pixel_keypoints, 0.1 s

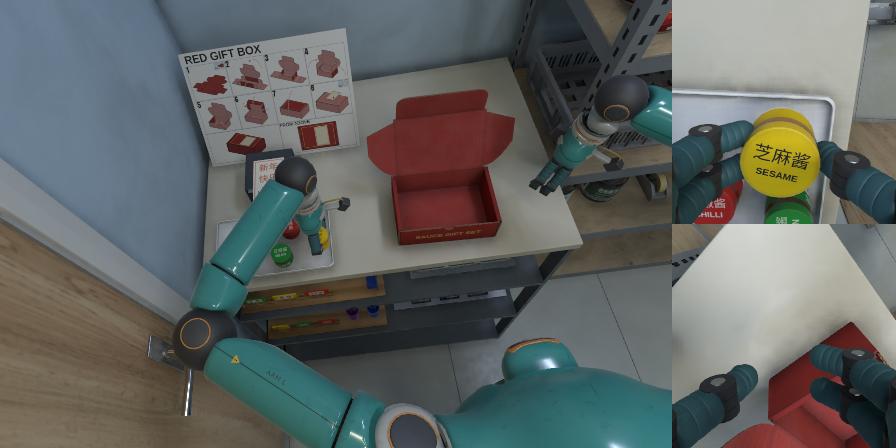R 425 -97 891, -6 42 91, -56 74 -38, 32, tips 0 -25 145, 12 24 147, -12 24 147. L -39 28 963, 13 46 88, 9 87 -48, 35, tips 0 26 145, 12 -26 146, -12 -27 146. Base. Camera 929, -12 -47 -87

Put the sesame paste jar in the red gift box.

R740376502712414503701443500t500500500i500500500m500500500 L495446483503502488502478481t500480493i500515495m500517496 B500500500
